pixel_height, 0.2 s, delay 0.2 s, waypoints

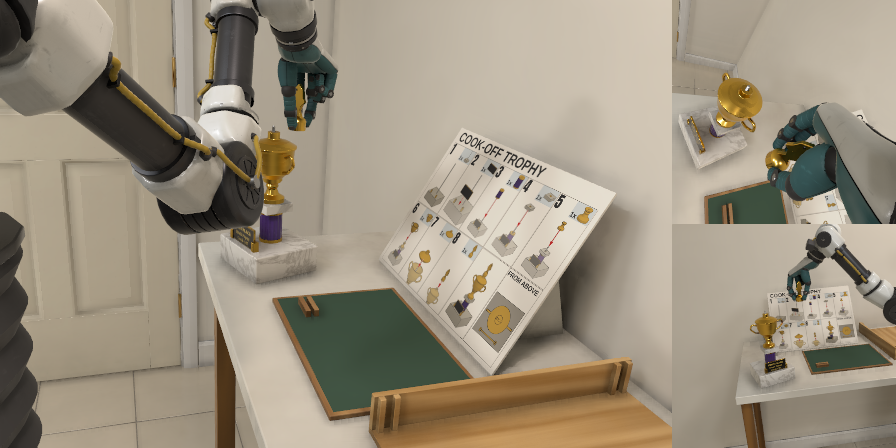R -50 194 1016, -1 100 0, 32 0 95, 20, tips 16 30 124, 24 65 125, 5 64 126, -10 42 56, -22 42 51. Base. Camera 498, 2 34 94, 100 -6 0

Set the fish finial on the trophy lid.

R279103310500472499485t499517495i499492498m501491497r500500500l500500499 B500500500
